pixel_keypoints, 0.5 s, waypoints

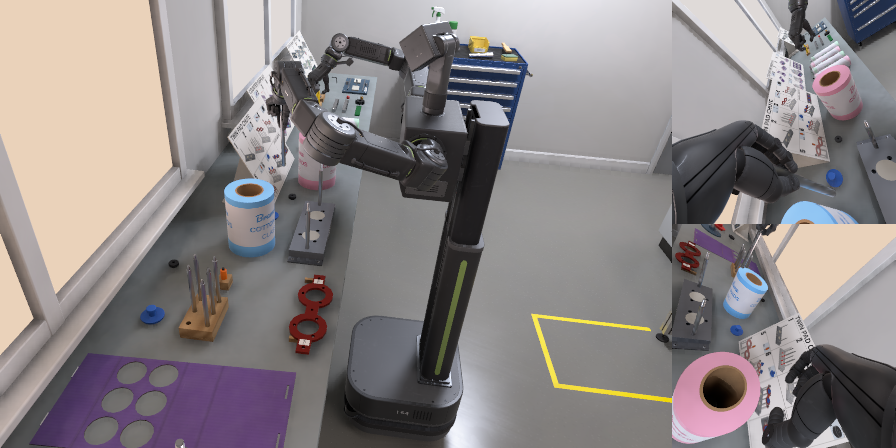R -66 -486 1838, -6 83 55, -78 30 -54, 20, tips 14 16 91, 14 61 91, 5 36 62, -9 33 56, -18 33 50. L -156 -294 1435, -5 84 54, 36 52 -77, 4, tips 13 -29 105, 20 -42 104, 6 -47 106, -9 -36 47, -19 -35 42. Base. Camera 1735, 5 -84 -55

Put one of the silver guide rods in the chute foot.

R483259500487306502476309498t500499500i500500500m500500499r500501499l500500500 L455308528456367530454364524t499490497i500501500m499508497r500500500l500500500 B500500499
